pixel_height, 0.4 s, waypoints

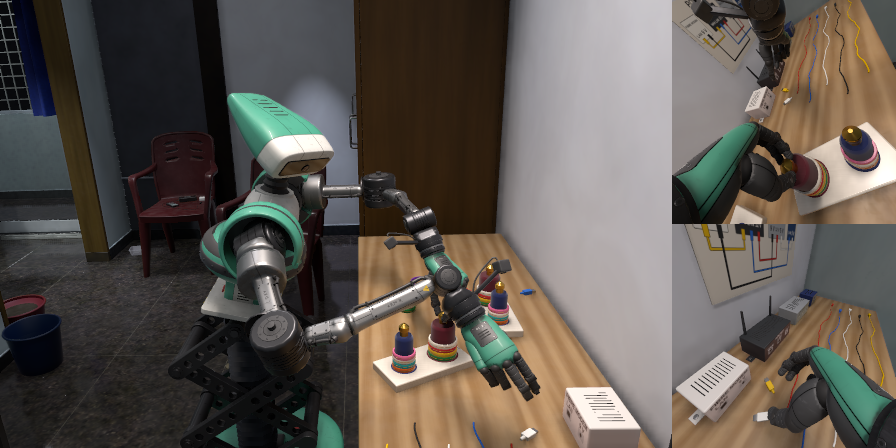R 312 601 827, 50 87 7, 14 0 -99, 47, tips 15 16 125, 24 77 126, 6 78 125, -10 40 66, -22 39 59. L 223 613 1104, 0 100 0, -53 0 85, 14, tips 16 -32 124, 24 -61 125, 6 -62 125, -10 -43 56, -22 -42 51. Base. Camera 742, -1 33 94, 100 4 0

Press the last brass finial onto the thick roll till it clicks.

R521379141500500500499r500500500l500500500 L442313127500499500504t499502500i500498500m500497500r500500500l501501501 B500499500
